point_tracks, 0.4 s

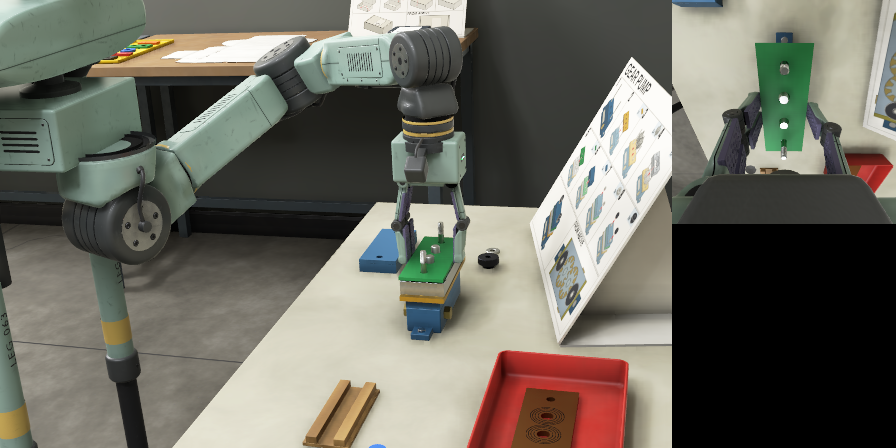R 125 30 1247, 7 94 33, 95 4 -31, 55. Base. Camera 1406, -7 -94 -34
0: (428.2, 156.3, 1.207)
1: (403.4, 244.5, 1.258)
2: (460.4, 247.3, 1.235)
base: (0.000, 0.000, 0.000)

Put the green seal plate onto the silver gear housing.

0: (428.3, 159.4, 1.208)
1: (407.0, 247.6, 1.258)
2: (456.9, 250.0, 1.238)
